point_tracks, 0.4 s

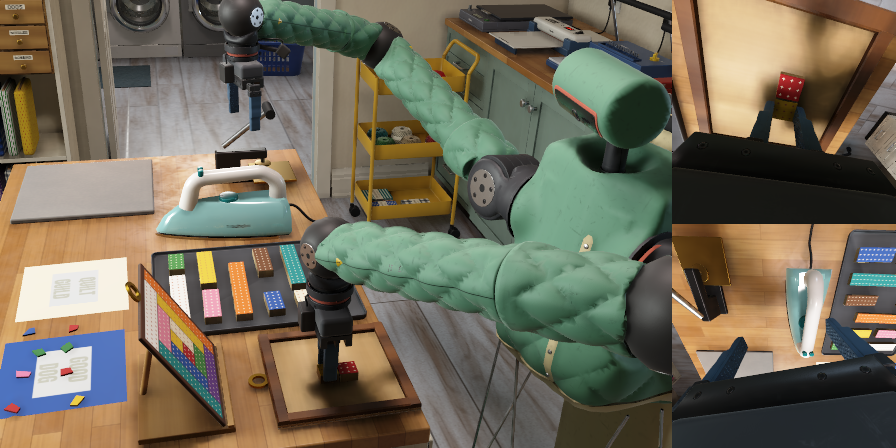R -192 -226 1592, -3 89 46, 46 42 -78, 110. L -13 218 1181, -3 89 46, 21 45 -86, 28. Camera 1669, 3 -89 -46
0: (241.5, 57.7, 1.538)
1: (232.1, 105.3, 1.643)
2: (254.8, 124.5, 1.541)
10: (328.5, 298.9, 1.126)
11: (329.7, 374.1, 1.160)
12: (323.2, 354.9, 1.202)

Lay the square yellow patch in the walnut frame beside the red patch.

0: (241.5, 57.7, 1.538)
1: (232.1, 105.3, 1.643)
2: (254.8, 124.4, 1.541)
10: (328.4, 298.8, 1.126)
11: (330.7, 377.1, 1.154)
12: (322.2, 352.0, 1.208)
